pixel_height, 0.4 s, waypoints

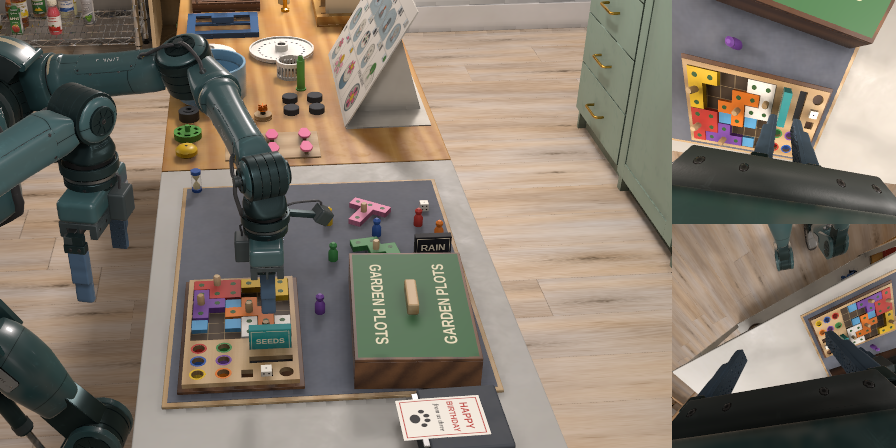R -289 710 1052, 0 100 0, 16 0 99, 110. L -97 883 1218, 0 100 0, 8 0 -100, 20. Base. Camera 993, 0 53 85, 100 0 0

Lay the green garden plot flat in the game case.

R102264283 L267298112500500500500 B500500500
